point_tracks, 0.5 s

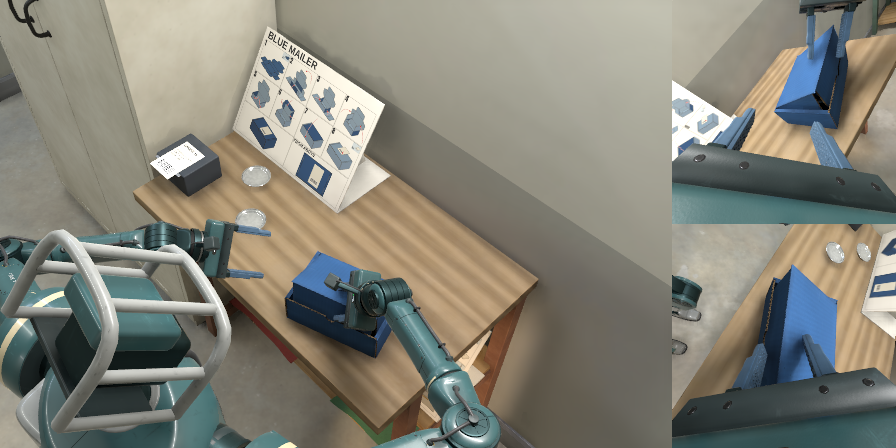R 12 162 1460, -40 16 90, 13 -97 23, 51. L -157 62 1487, 89 13 44, -18 98 7, 78. Base. Camera 1340, 0 -65 -76
0: (367.0, 298.7, 1.352)
1: (338.9, 319.7, 1.452)
2: (343.3, 285.3, 1.468)
10: (203.7, 246.2, 1.434)
11: (255.5, 275.9, 1.490)
12: (263.6, 230.0, 1.484)
base: (0.000, 0.000, 0.000)

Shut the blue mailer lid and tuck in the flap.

0: (369.0, 298.2, 1.355)
1: (339.2, 325.3, 1.450)
2: (344.3, 281.9, 1.473)
10: (203.2, 245.8, 1.434)
11: (256.4, 266.4, 1.490)
12: (261.8, 239.6, 1.484)
